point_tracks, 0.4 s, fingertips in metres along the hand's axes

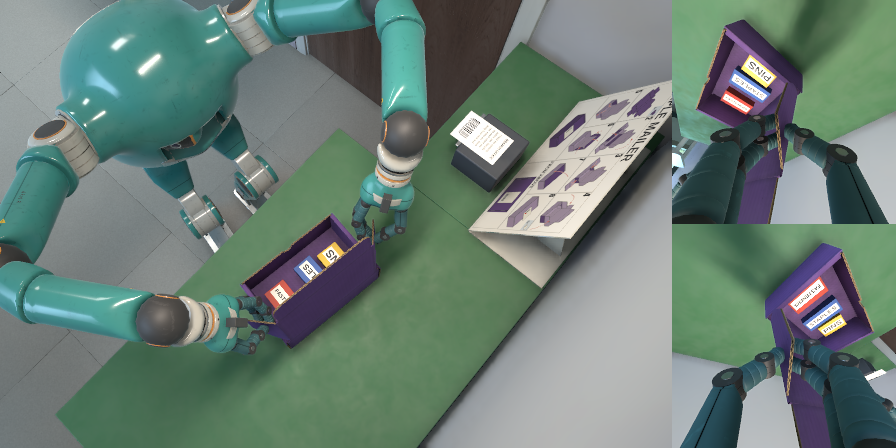R -130 178 974, 47 19 86, 0 -98 21, 0, tips 0 -7 145, 12 10 146, -12 8 146. L 70 21 1016, -15 68 72, 97 23 -1, 0, tips 0 8 145, 12 -9 146, -12 -7 146. Base. Camera 1159, -4 -32 -95
0: (216.1, 322.1, 0.870)
1: (260.9, 330.2, 0.971)
2: (261.2, 318.6, 0.976)
3 thumb: (0.000, -0.007, 0.145)
4 index: (0.012, 0.010, 0.146)
5 middle: (-0.012, 0.008, 0.146)
10: (387.6, 187.2, 0.930)
11: (378.4, 235.9, 1.016)
12: (367.8, 233.3, 1.016)
13 thumb: (0.000, 0.008, 0.145)
14 index: (0.012, -0.009, 0.146)
15 middle: (-0.012, -0.007, 0.146)
base: (0.000, 0.000, 0.000)

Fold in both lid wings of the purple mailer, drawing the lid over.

0: (219.4, 311.4, 0.884)
1: (263.3, 317.8, 0.986)
2: (266.7, 306.9, 0.986)
3 thumb: (0.000, 0.002, 0.141)
4 index: (0.012, 0.004, 0.144)
5 middle: (-0.012, -0.001, 0.143)
10: (376.2, 188.0, 0.939)
11: (365.9, 235.7, 1.026)
12: (355.6, 236.0, 1.020)
13 thumb: (0.000, 0.000, 0.141)
14 index: (0.012, -0.004, 0.144)
15 middle: (-0.012, 0.000, 0.144)
